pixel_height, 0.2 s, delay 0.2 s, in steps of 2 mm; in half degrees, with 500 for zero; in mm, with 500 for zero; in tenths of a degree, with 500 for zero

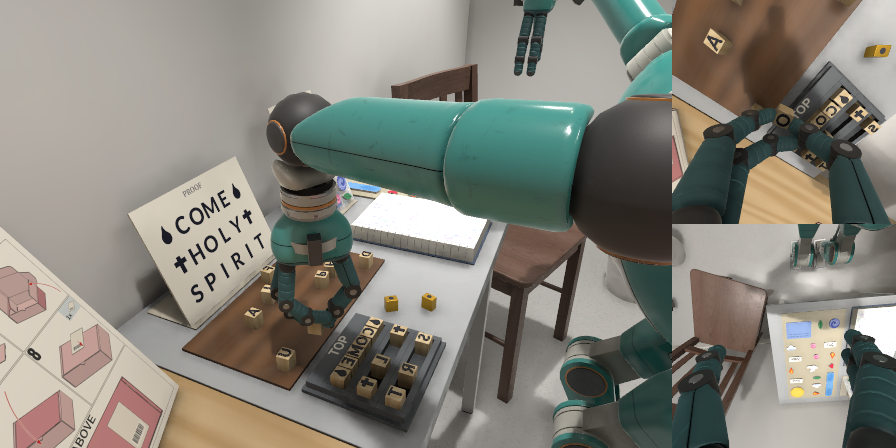R 383 180 995, 0 100 0, -47 0 -88, 126, tips 0 -75 146, 12 74 147, -12 74 147. L -39 373 458, -1 100 0, 99 1 14, 0, tips 0 13 146, 12 -16 147, -12 9 131. Base. Camera 1223, -2 47 88, 100 4 0

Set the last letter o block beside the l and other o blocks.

R530060522500500500500 L382329422500529499500t500492497i500506498m500502499 B500500500
